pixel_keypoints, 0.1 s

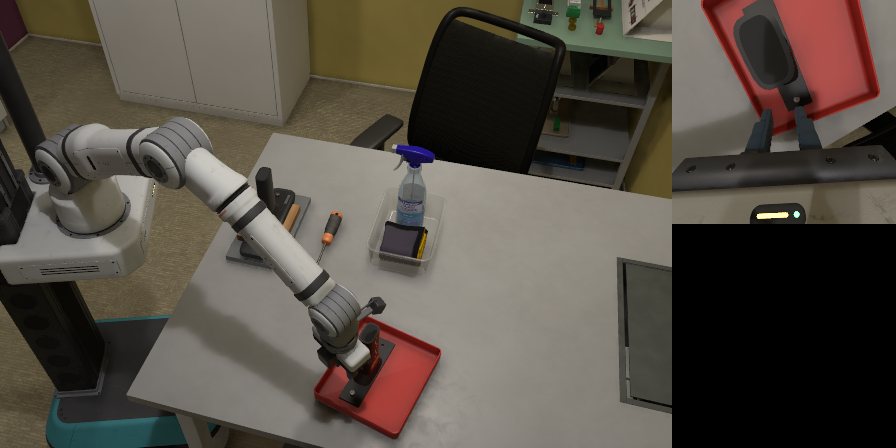R 19 278 1259, 9 60 80, 66 56 -50, 26. Base. Camera 1199, -1 -69 -72

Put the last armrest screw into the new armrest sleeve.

R507702511504730509523745514
